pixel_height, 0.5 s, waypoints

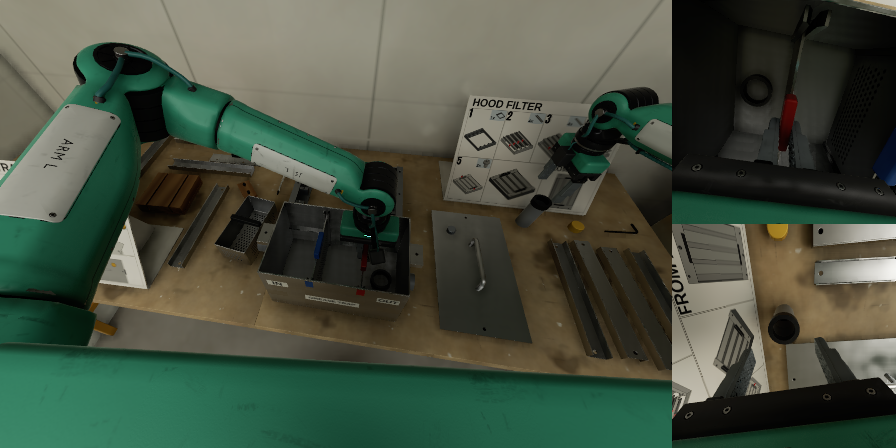R 547 487 478, 1 100 0, -5 0 -100, 72. L 66 529 307, 0 100 -1, -99 0 16, 12. Base. Head 3 53. Camera 640, 0 80 59, 100 0 0

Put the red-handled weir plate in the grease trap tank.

R551185153 L364254105500500500488 B500500500
